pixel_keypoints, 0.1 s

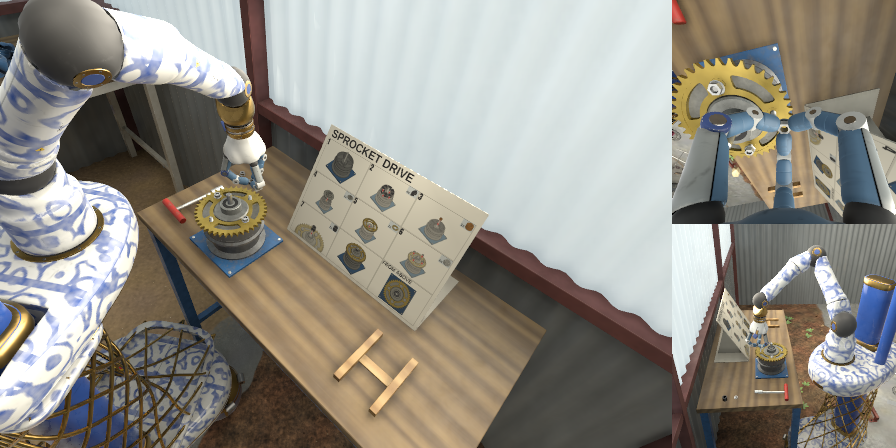R -203 -98 917, -1 66 75, 100 -6 6, 12, tips 0 -14 132, 12 7 132, -12 7 132. Base. Camera 756, 7 -69 -72

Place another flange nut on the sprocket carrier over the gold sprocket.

R410390501410451498418452497t500502498i496498497m504498497 B500500500
